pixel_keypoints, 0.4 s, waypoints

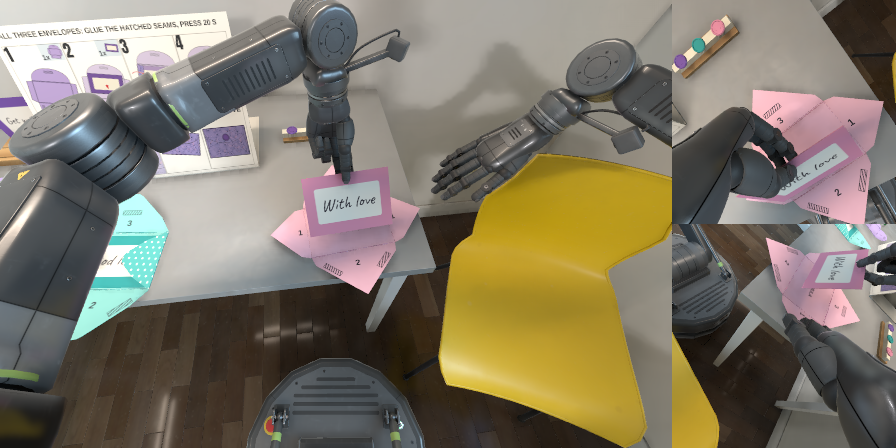R 302 -74 544, 17 50 85, -97 24 6, 30, tips 56 103 75, 27 144 97, 4 153 102, -18 145 97, -40 123 85. L 16 -88 501, 14 95 28, 9 27 -96, 0, tips 15 -41 124, 24 -52 125, 6 -52 124, -10 -43 56, -22 -42 51. Base. Head 0 49. Camera 494, 0 -53 -85

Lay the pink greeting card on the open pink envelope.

R674375500666437499638449500t500500501m500500500r500500500l500500500 L494357643507446580505448579t501489496i499505498m499506497r500500500l500500500 B500500500
